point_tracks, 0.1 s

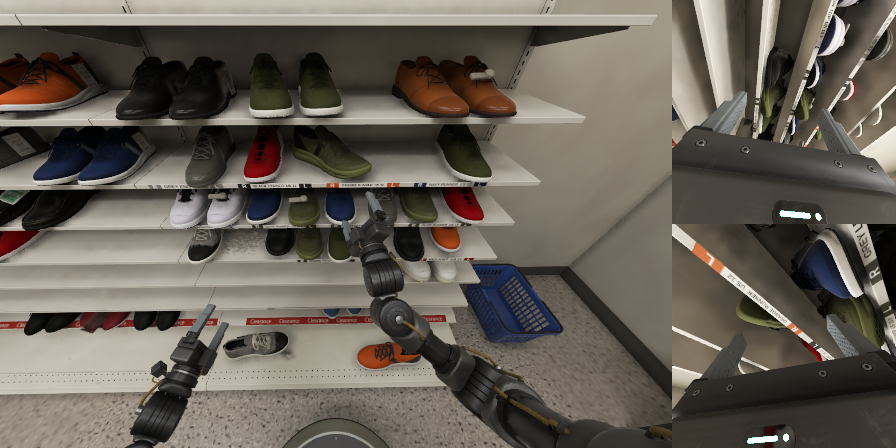R 60 -36 630, -21 -76 62, -51 62 59, 110. L -328 261 617, 17 -66 73, 0 -74 -67, 96. Base. Head 0 42. Camera 1374, 0 -74 -67
0: (369.5, 245.1, 0.556)
1: (370.5, 194.0, 0.592)
2: (344.0, 224.5, 0.668)
10: (187.7, 366.9, 0.530)
11: (208.0, 307.4, 0.578)
12: (223.1, 326.7, 0.656)
base: (0.000, 0.000, 0.000)
head: (-0.001, 0.733)

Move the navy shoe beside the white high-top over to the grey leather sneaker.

0: (359.6, 253.0, 0.568)
1: (369.4, 206.0, 0.618)
2: (334.2, 229.3, 0.674)
10: (187.6, 366.9, 0.529)
11: (207.9, 307.4, 0.578)
12: (223.0, 326.7, 0.656)
head: (0.000, 0.733)
